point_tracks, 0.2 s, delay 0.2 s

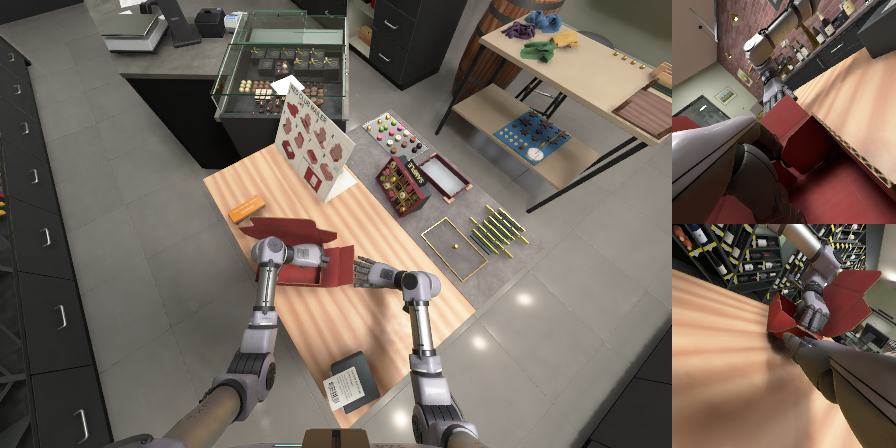R 127 214 831, -18 33 92, -91 -40 -3, 29, tips 56 104 74, 30 142 97, 5 153 103, -20 145 97, -44 122 86. L -61 150 838, 32 29 90, -95 9 31, 60, tips 15 12 123, 22 -63 125, 5 -63 125, -11 -40 66, -27 -38 60. Base. Head 0 66. Camera 1741, 0 -41 -91
0: (381.1, 277.2, 0.720)
1: (375.1, 283.3, 0.831)
2: (363.2, 278.2, 0.830)
3: (0.056, 0.104, 0.074)
4: (0.030, 0.142, 0.097)
5: (0.005, 0.153, 0.103)
6: (-0.020, 0.145, 0.097)
7: (-0.044, 0.122, 0.086)
10: (304.4, 258.1, 0.730)
11: (309.0, 263.4, 0.851)
12: (328.7, 262.7, 0.826)
13: (0.015, 0.012, 0.123)
14: (0.022, -0.063, 0.125)
15: (0.005, -0.063, 0.125)
16: (-0.011, -0.040, 0.066)
17: (-0.027, -0.038, 0.060)
base: (0.000, 0.000, 0.000)
head: (0.001, 1.153)

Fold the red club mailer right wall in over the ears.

0: (377.9, 274.0, 0.711)
1: (371.9, 280.6, 0.823)
2: (359.5, 276.0, 0.820)
3: (0.056, 0.105, 0.074)
4: (0.030, 0.143, 0.096)
5: (0.005, 0.154, 0.102)
10: (303.7, 259.1, 0.737)
11: (309.2, 264.3, 0.857)
12: (328.8, 263.6, 0.830)
13: (0.014, 0.012, 0.123)
14: (0.022, -0.063, 0.126)
head: (-0.001, 1.153)
